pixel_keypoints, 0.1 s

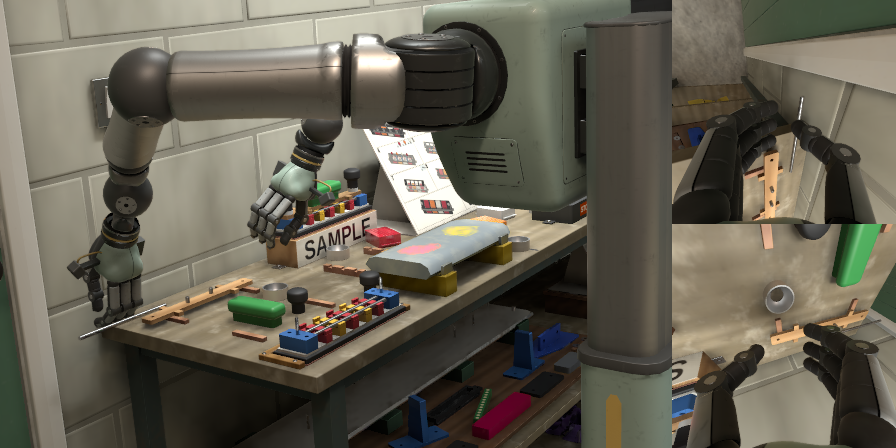R -115 22 1855, -38 90 22, -59 -6 -80, 45, tips 0 -32 145, 23 31 146, 0 30 146, -23 30 147. L -391 144 1652, -27 82 50, -73 -52 45, 16, tips 0 17 145, 23 -16 146, 0 -16 147, -23 -16 146. Base. Camera 585, -6 -97 -25

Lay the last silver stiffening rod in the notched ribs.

R486419507477505508455505506t500500500i500500500m500501500r500501500 L282544522263615523277636522t500500500i500501500m500500500r500500500 B500500500
